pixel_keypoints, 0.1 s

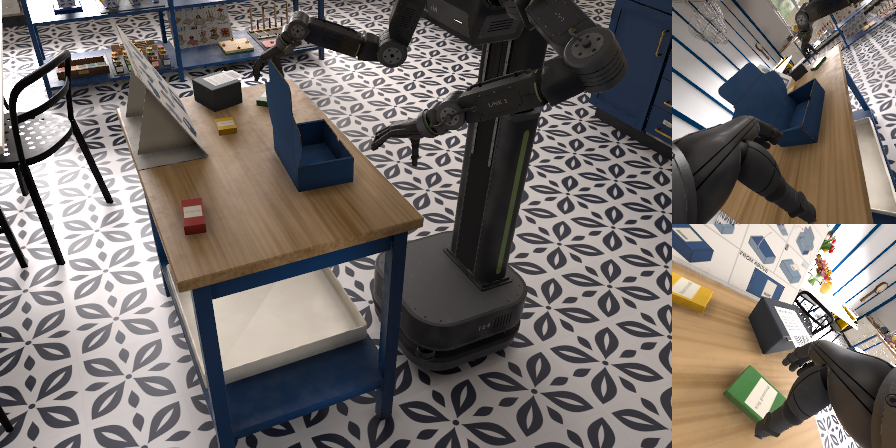R -212 -464 1988, -2 81 59, -97 -15 18, 75, tips 13 -4 105, 18 83 105, 4 83 105, -11 84 102, -23 82 89. L 144 -169 1484, -21 73 65, 84 48 -27, 81, tips 13 10 103, 18 -89 104, 3 -89 105, -11 -90 102, -24 -88 86. Base. Camera 1651, 0 -81 -59

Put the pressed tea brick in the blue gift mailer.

R430228504446285502419279504t500500500i500500500m500500500r500500500l500501500 L573330500t500500500i500500500m500500500r500500500l500500500 B500500500
